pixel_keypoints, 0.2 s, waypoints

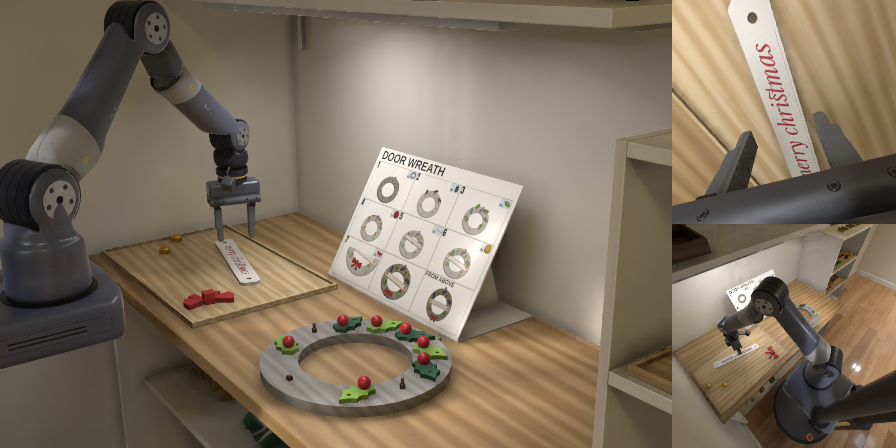R -222 21 1861, 3 95 30, -95 11 -28, 58. Base. Camera 1460, -3 -95 -30

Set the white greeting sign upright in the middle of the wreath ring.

R395440510416514510382520510
